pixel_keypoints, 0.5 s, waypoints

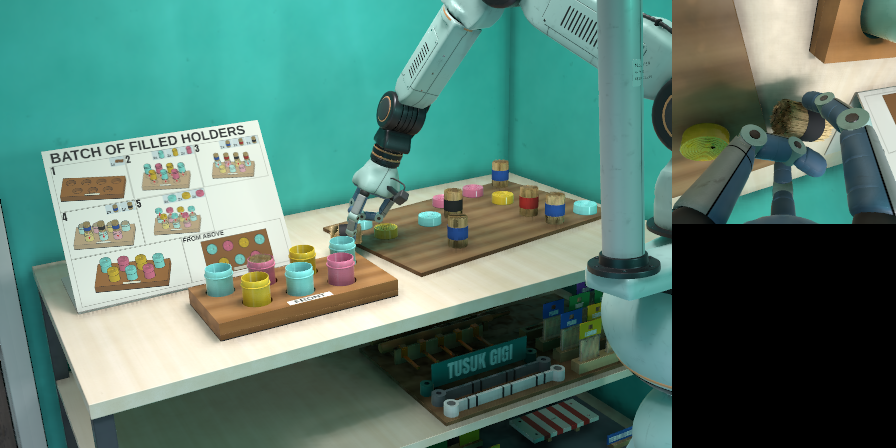R 48 15 1646, -30 89 33, -95 -30 -7, 42, tips 0 28 102, 27 13 152, -26 13 152. Base. Camera 602, -5 -94 -33

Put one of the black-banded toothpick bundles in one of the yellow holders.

R538346481537437481514433479t500500500i493498498m507499499 B500500500
